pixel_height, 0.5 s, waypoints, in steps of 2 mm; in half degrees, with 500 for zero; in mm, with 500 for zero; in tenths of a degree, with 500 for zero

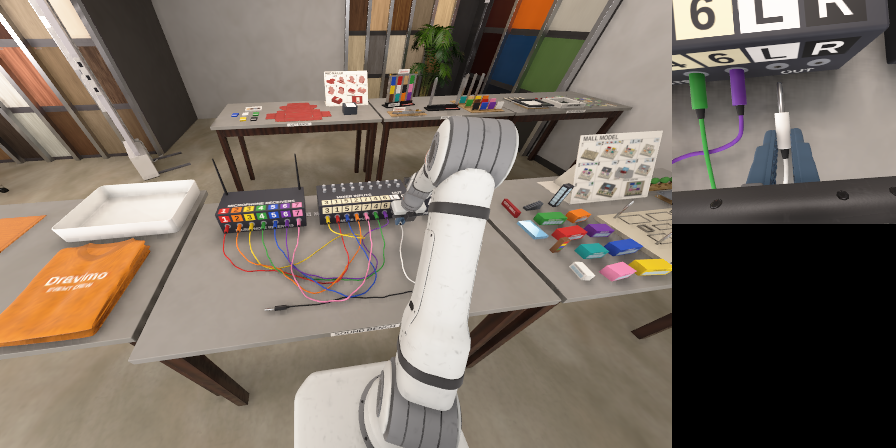R 253 592 658, -4 95 32, 99 0 13, 13. Base. Camera 1491, 0 68 74, 100 0 0

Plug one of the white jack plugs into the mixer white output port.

R399220450500500500488 B500500500
